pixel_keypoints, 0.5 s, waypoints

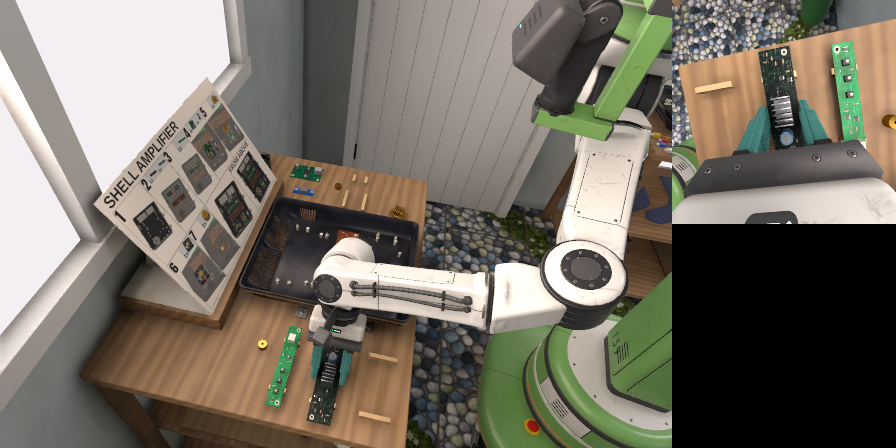R -12 274 784, -15 93 34, -98 -19 9, 41. Base. Camera 778, 7 -69 -72

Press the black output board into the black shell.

R503624474507713476479704475 B500500500
